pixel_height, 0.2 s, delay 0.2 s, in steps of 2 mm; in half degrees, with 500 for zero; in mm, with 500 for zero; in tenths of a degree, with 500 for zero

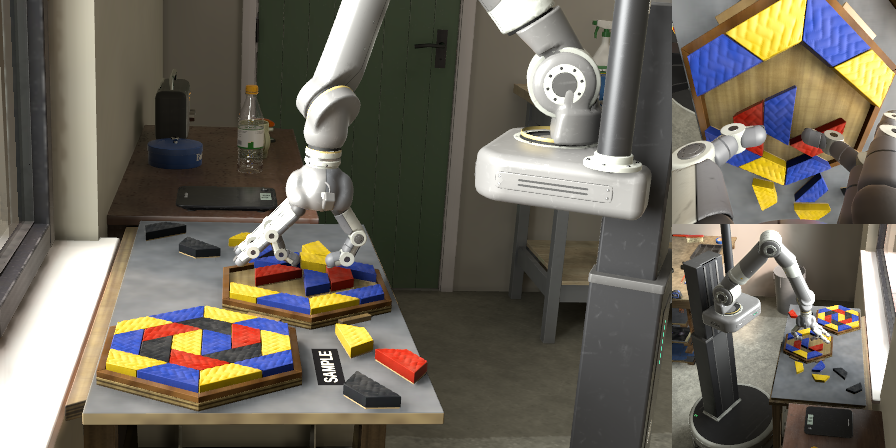R -14 565 1697, -5 100 0, -99 -5 -12, 43, tips 0 -34 158, 30 124 158, 0 32 160, -30 122 160. Base. Camera 1465, 1 28 96, 100 -5 0

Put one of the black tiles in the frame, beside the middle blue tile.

R275245456500476498501t500500500i500501499m500500500r500503497
